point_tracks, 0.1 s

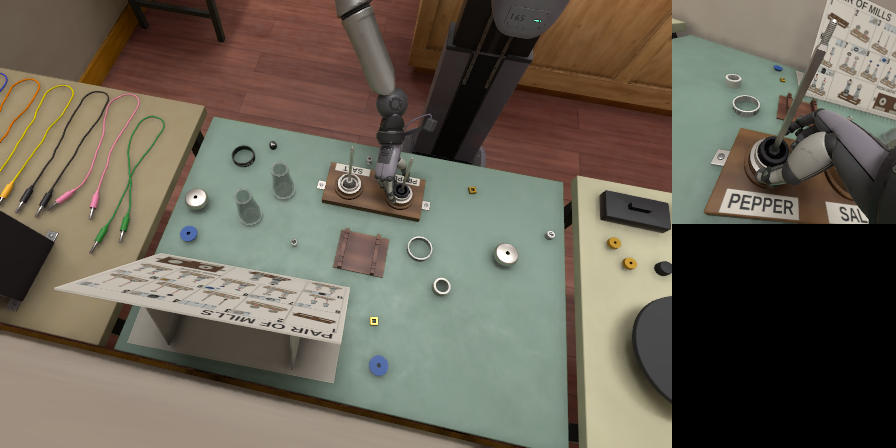R 154 -84 959, 41 60 69, -53 77 -35, 37, tips 13 5 105, 12 73 105, 5 36 62, -8 34 55. Base. Camera 897, 2 -41 -91
0: (382.5, 152.2, 0.877)
1: (404.6, 179.4, 0.969)
2: (393.2, 197.1, 0.949)
3: (0.013, 0.005, 0.105)
4: (0.012, 0.073, 0.105)
5: (0.005, 0.036, 0.062)
6: (-0.008, 0.034, 0.055)
base: (0.000, 0.000, 0.000)

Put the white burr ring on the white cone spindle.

0: (380.7, 147.5, 0.867)
1: (403.2, 175.5, 0.959)
2: (391.7, 193.3, 0.939)
3: (0.012, 0.005, 0.105)
6: (-0.008, 0.033, 0.056)
